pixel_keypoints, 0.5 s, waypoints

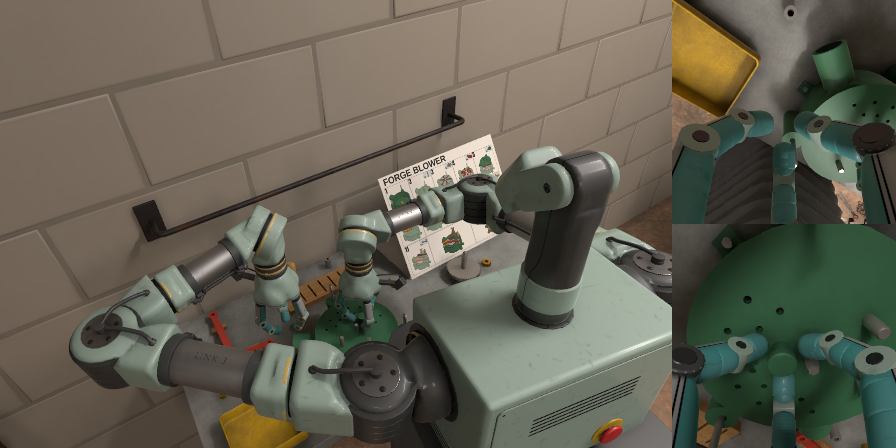R 59 221 1021, 6 83 55, -64 45 -62, 26, tips 0 -22 145, 18 10 146, -17 10 145. L -104 204 889, 9 80 59, -11 -58 81, 19, tips 0 17 146, 15 -9 147, -15 -9 146. Base. Camera 876, -10 -80 -59

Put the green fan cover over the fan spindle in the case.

R522577496530625501516647492t500490502i504502500m496503501 L438584500449634503449660497t500500500i499500499m500500500 B500500500
